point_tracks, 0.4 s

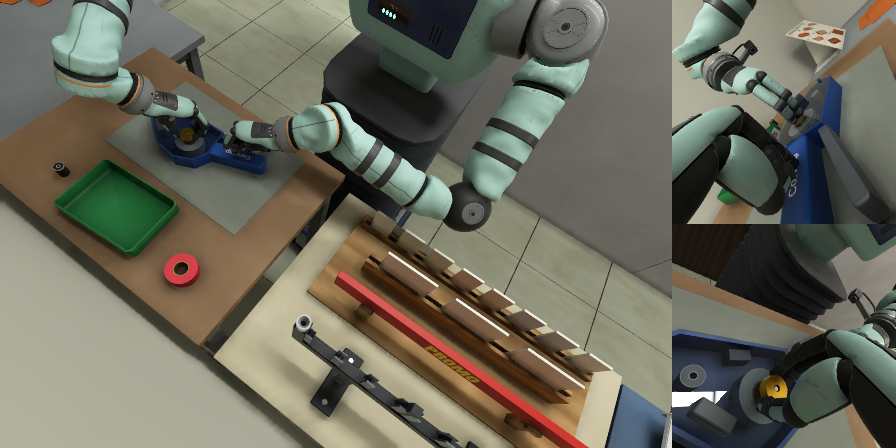R -289 -176 694, -14 44 89, 96 -17 23, 20, tips 15 23 104, 21 55 105, 6 55 105. L -194 -143 705, -55 35 76, 83 28 48, 0, tips 18 -37 67, 14 -43 105, 5 -37 62. Base. Camera 1483, 14 -43 -89
0: (168.6, 84.0, 0.588)
1: (174.7, 133.5, 0.690)
2: (196.6, 131.1, 0.699)
3: (0.015, 0.023, 0.104)
4: (0.021, 0.055, 0.105)
5: (0.006, 0.055, 0.105)
10: (260.3, 115.3, 0.614)
11: (241.2, 152.3, 0.710)
12: (231.4, 148.4, 0.700)
13: (0.018, -0.037, 0.067)
14: (0.014, -0.043, 0.105)
15: (0.005, -0.037, 0.062)
base: (0.000, 0.000, 0.000)

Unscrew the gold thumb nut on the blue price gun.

0: (167.4, 84.0, 0.588)
1: (174.3, 126.2, 0.698)
2: (195.0, 138.8, 0.692)
3: (0.014, 0.017, 0.104)
4: (0.020, 0.061, 0.105)
5: (0.006, 0.062, 0.105)
10: (258.5, 119.4, 0.623)
11: (240.8, 155.8, 0.719)
12: (231.0, 152.1, 0.710)
13: (0.018, -0.037, 0.068)
15: (0.005, -0.036, 0.063)
base: (0.000, 0.000, 0.001)
